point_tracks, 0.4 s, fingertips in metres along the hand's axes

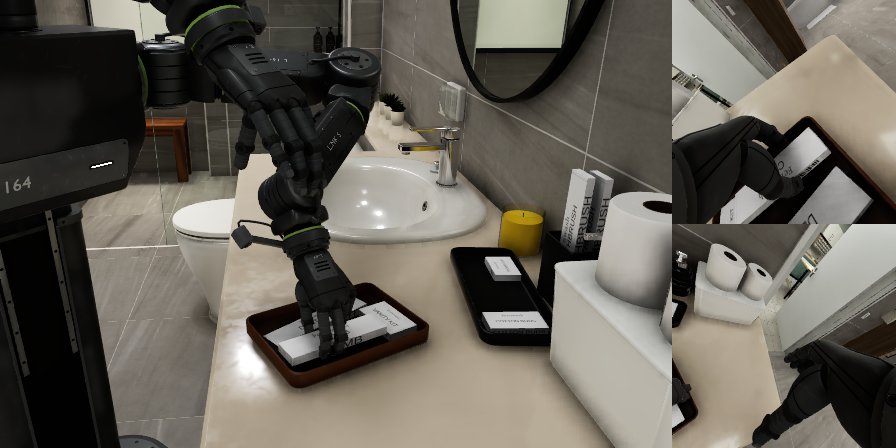R -57 -52 548, -1 92 38, 78 24 -57, 81, tips 13 -10 103, 18 89 104, 3 90 105, -11 90 102, -24 88 86. L -23 154 761, -1 92 39, -52 -33 79, 35, tips 12 -15 105, 20 -63 105, 5 -63 105, -8 -35 47, -18 -35 43. Camera 1249, 1 -92 -38
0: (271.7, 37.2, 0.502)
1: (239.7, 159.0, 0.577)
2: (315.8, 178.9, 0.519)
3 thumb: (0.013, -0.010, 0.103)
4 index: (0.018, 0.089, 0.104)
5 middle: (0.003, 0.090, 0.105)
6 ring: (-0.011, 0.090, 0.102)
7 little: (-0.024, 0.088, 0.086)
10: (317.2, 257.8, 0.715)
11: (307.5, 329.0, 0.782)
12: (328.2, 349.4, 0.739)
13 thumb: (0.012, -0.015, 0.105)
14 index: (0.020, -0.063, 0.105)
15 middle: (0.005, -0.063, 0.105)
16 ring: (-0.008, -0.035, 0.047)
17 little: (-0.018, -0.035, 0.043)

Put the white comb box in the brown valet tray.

0: (271.6, 37.2, 0.503)
1: (239.7, 158.9, 0.577)
2: (315.9, 178.8, 0.520)
10: (316.1, 267.8, 0.720)
11: (309.2, 340.4, 0.782)
12: (324.1, 355.6, 0.750)
13 thumb: (0.014, -0.028, 0.102)
14 index: (0.019, -0.057, 0.104)
15 middle: (0.005, -0.057, 0.103)
